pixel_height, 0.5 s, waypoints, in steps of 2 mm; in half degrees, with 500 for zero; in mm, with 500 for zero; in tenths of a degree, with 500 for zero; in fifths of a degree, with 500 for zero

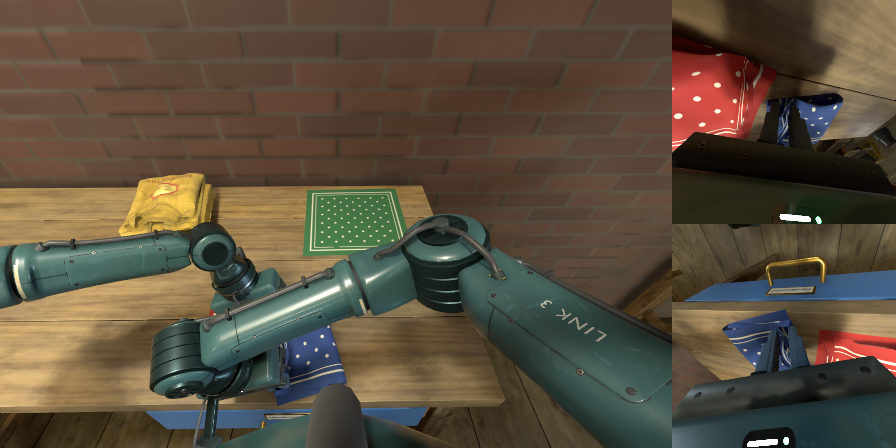R -96 516 192, 32 92 23, -93 35 -7, 14. L -109 516 281, 37 92 -15, 93 -35 14, 14. Base. Head 0 42. Camera 1362, 0 67 74, 100 0 0

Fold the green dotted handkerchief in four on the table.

R267378429499503513510 L269327429499506513510 B500500500 E500501
